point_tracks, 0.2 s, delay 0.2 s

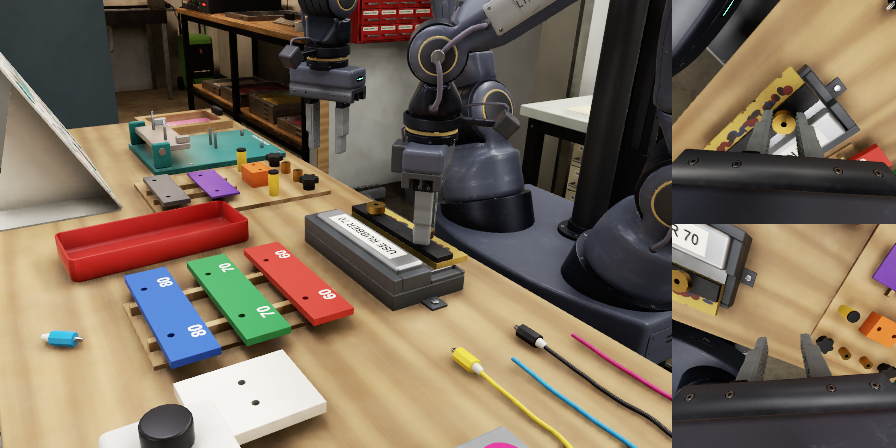R -14 -129 975, -1 92 39, -86 -21 46, 38. L 114 7 788, -1 92 40, -30 38 -87, 26. Base. Camera 1243, 1 -92 -40
0: (326.4, 65.3, 0.928)
1: (342.1, 144.7, 0.962)
2: (311.1, 139.5, 0.989)
10: (430.0, 137.9, 0.740)
11: (420.3, 235.3, 0.768)
12: (426.4, 221.6, 0.808)
base: (0.000, 0.000, 0.000)

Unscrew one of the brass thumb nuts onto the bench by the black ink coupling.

0: (326.4, 65.3, 0.929)
1: (342.0, 144.6, 0.963)
2: (311.0, 139.4, 0.989)
10: (430.1, 133.2, 0.738)
11: (423.2, 227.4, 0.777)
12: (422.9, 221.2, 0.795)
